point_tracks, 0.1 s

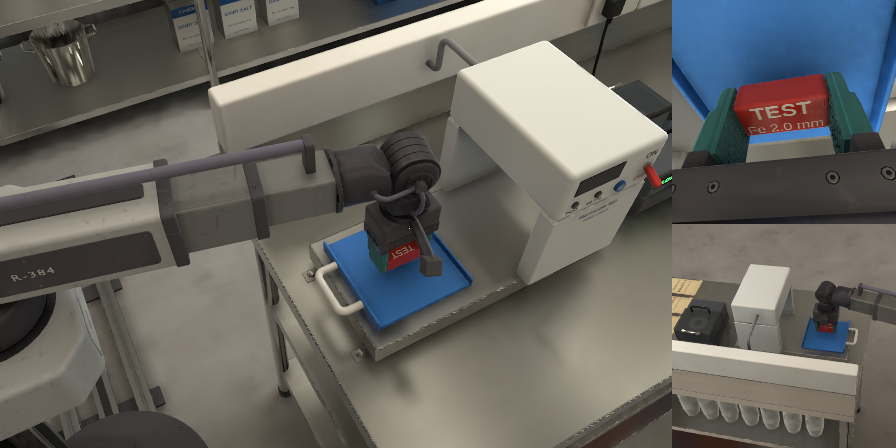R 94 40 922, 1 63 77, -88 36 -29, 59. Camera 838, 0 -63 -77
0: (403.8, 196.4, 0.829)
1: (419.5, 239.7, 0.934)
2: (374.6, 259.5, 0.911)

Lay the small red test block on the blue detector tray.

0: (403.8, 195.7, 0.830)
1: (416.1, 240.0, 0.934)
2: (377.0, 257.4, 0.913)
